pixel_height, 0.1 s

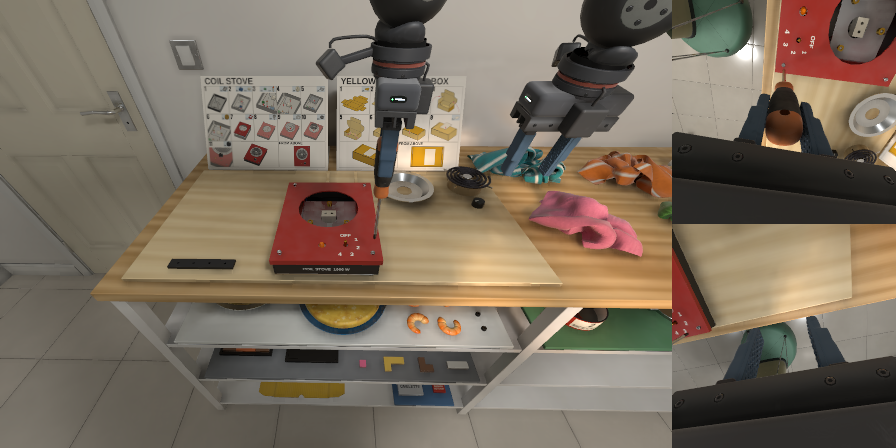R 304 211 379, 0 99 14, 100 0 -2, 50. L 74 197 370, -1 100 0, 11 0 99, 33. Base. Camera 476, 0 66 75, 100 0 0

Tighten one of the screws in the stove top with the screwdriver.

R527166264 L384172259500500502490 B500500500
